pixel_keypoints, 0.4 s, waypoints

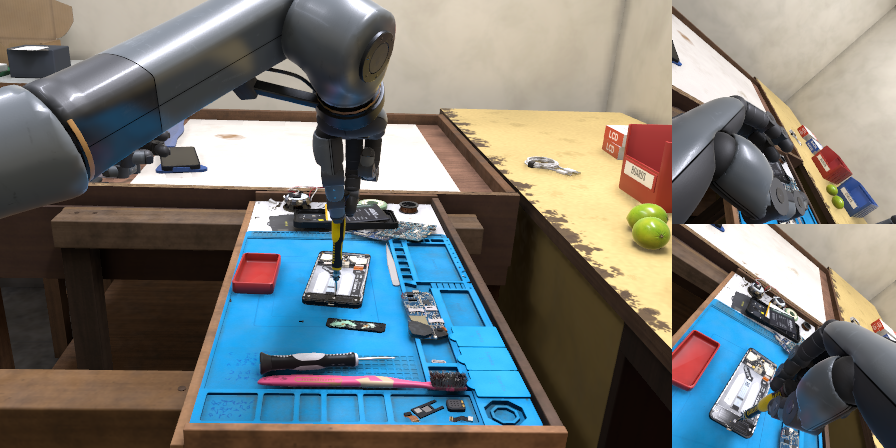R 3 -22 690, -1 90 43, 16 -42 89, 4, tips 17 35 123, 24 57 124, 6 54 125, -14 43 56. L -227 -91 760, 100 7 -3, -6 40 -92, 43, tips 17 -17 124, 26 -76 125, 6 -76 125, -13 -40 67. Camera 353, 3 -93 -36

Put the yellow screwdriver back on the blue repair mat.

R504312501500478504504467498t501508497i500494498m500496498r500500500 L218378500t500500500i500500500m500500500r500500500
